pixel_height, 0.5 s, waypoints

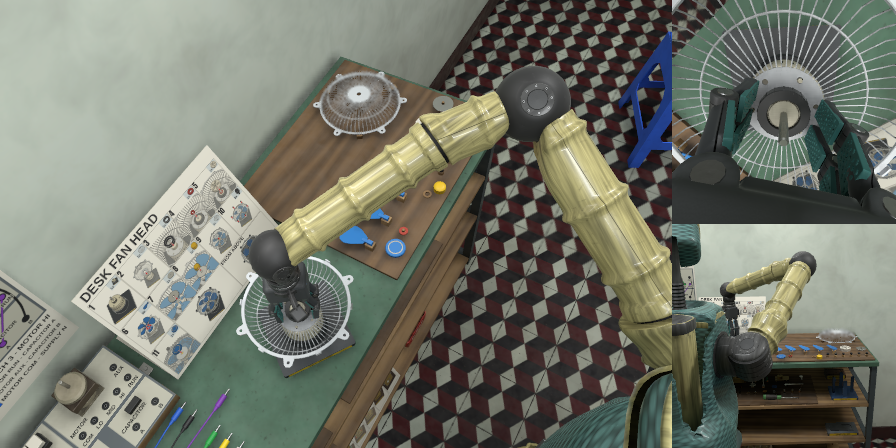R -196 1071 456, 0 100 1, -100 0 -9, 61. Base. Camera 1201, -9 85 52, 99 11 0

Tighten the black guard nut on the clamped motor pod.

R296305130500492500487 B500500500
